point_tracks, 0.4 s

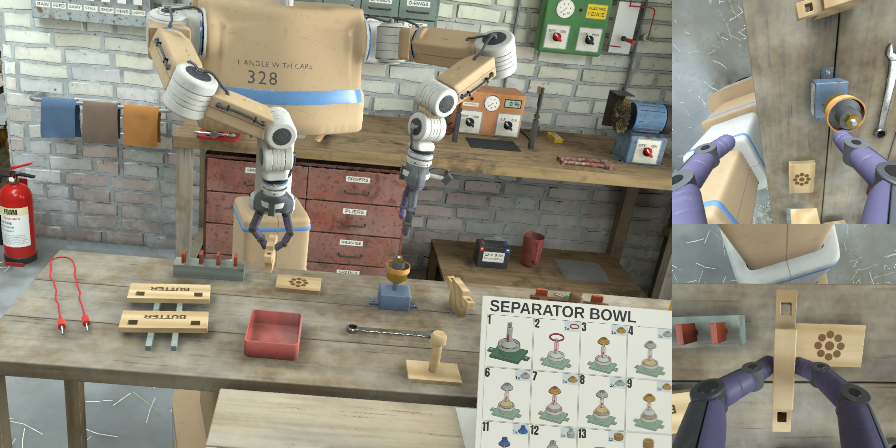R -154 49 1699, -9 85 52, 99 11 0, 12, tips 0 -15 145, 0 14 146. L 165 -7 1720, -19 92 35, -1 36 -93, 93, tips 0 55 146, 0 -55 146. Base. Camera 812, 9 -92 -38
0: (272.7, 199.9, 1.636)
1: (263.8, 242.6, 1.699)
2: (276.9, 244.0, 1.699)
3: (0.000, -0.015, 0.145)
4: (0.000, 0.014, 0.146)
10: (414.6, 173.2, 1.677)
11: (405.2, 228.4, 1.667)
12: (401.6, 212.0, 1.772)
13: (0.000, 0.055, 0.146)
14: (0.000, -0.055, 0.146)
base: (0.000, 0.000, 0.000)

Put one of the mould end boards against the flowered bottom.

0: (274.6, 211.0, 1.649)
1: (268.0, 253.5, 1.711)
2: (276.4, 254.4, 1.711)
3: (0.000, 0.007, 0.135)
4: (0.000, -0.015, 0.131)
10: (414.1, 173.1, 1.677)
11: (404.8, 228.5, 1.666)
12: (401.2, 211.8, 1.773)
